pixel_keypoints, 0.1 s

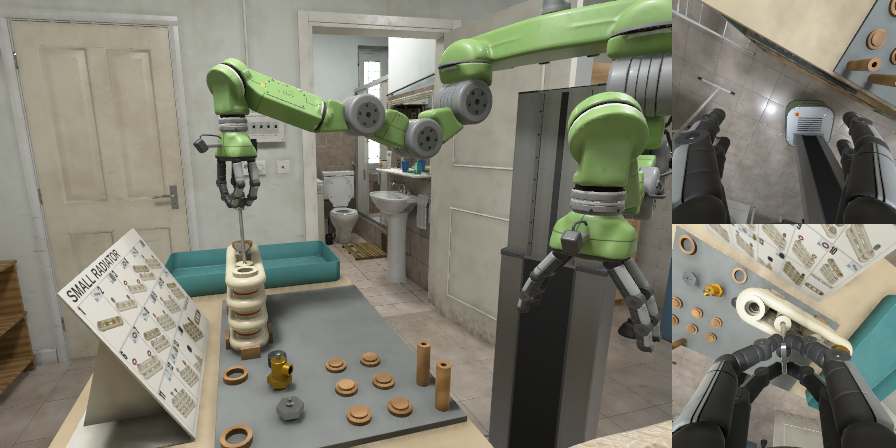R -216 -52 874, 2 98 21, -72 -13 69, 0, tips 19 -8 146, 18 8 146, -18 8 146, -18 -8 146. L 344 129 544, 2 98 21, -64 -15 76, 126, tips 18 74 147, 18 -74 147, -18 -74 147, -18 74 147. Base. Camera 458, -2 -98 -21

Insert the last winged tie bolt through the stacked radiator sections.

R401406507408486508402485505t500521488i500469480m500468479r500532479 L754512500 B500500500
